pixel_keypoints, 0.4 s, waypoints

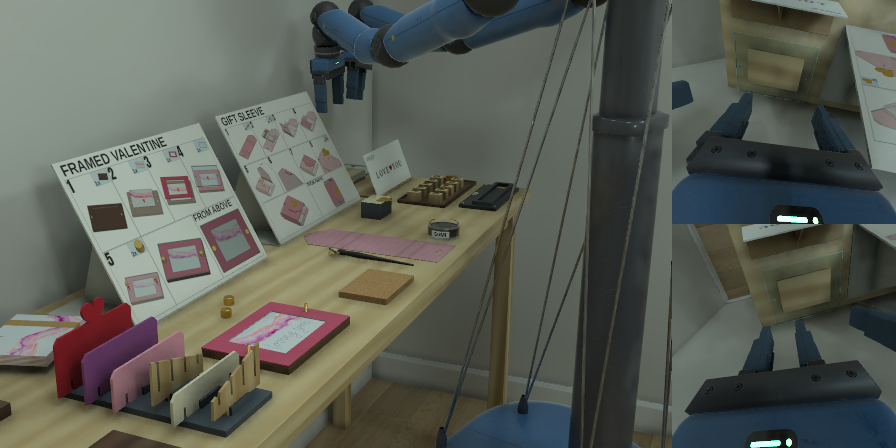R 52 -353 2443, -8 99 12, -43 7 -90, 32. L -15 -312 2314, 4 93 37, -44 35 -83, 84. Base. Camera 1371, 0 -96 -28

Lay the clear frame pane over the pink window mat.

R521292511 L491305512 B500500500
